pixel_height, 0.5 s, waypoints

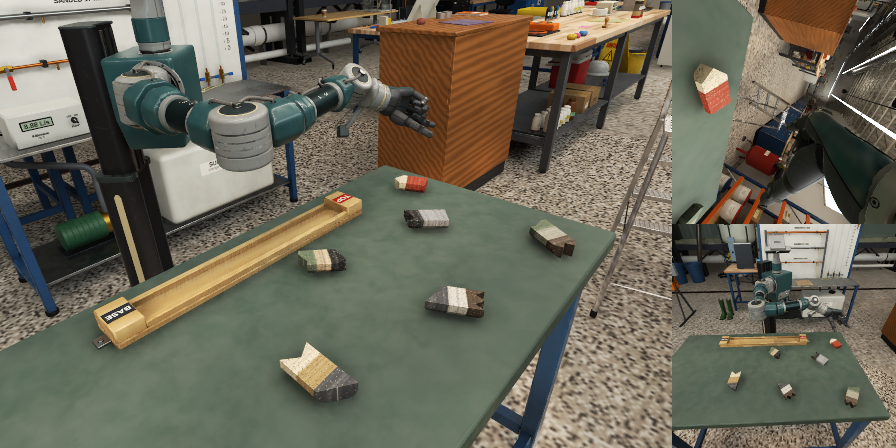R 209 329 1029, 85 45 -27, 24 11 96, 72, tips 15 -12 123, 16 105 124, 6 44 74, -10 40 66, -21 39 60. Base. Camera 504, -1 49 87, 100 3 0

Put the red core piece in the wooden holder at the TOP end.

R415142131524517537499t500502501i500499501m500500500r500500500l499500501 B500500500
